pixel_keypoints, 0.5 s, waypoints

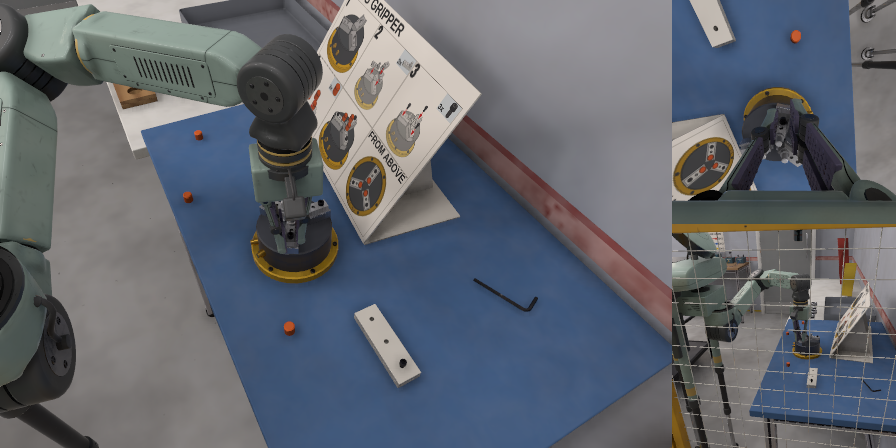R -66 13 648, -4 66 75, -98 12 -16, 15. Camera 601, 4 -66 -75

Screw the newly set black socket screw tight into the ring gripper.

R455414506461494518456520491
